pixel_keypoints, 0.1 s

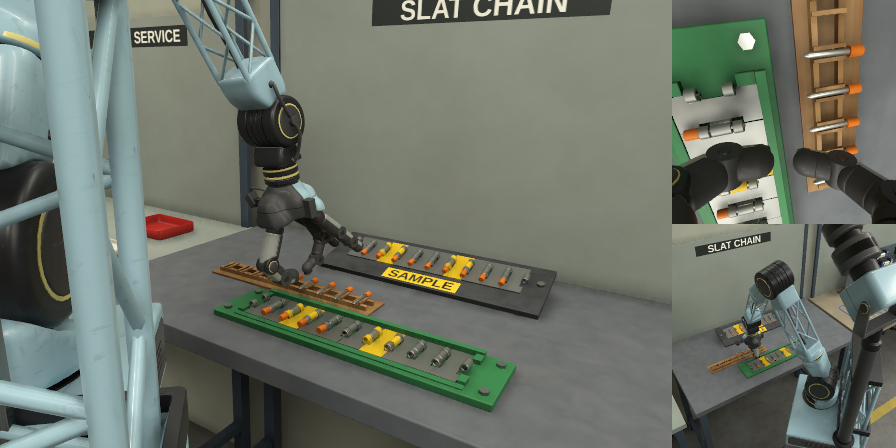R -63 92 915, 15 93 34, 67 -35 65, 14, tips 0 -20 158, 30 124 157, 0 17 160, -30 125 157. Camera 394, 2 -96 -26

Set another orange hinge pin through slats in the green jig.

R450478526455576520473565515i500500500m500499500r500500500
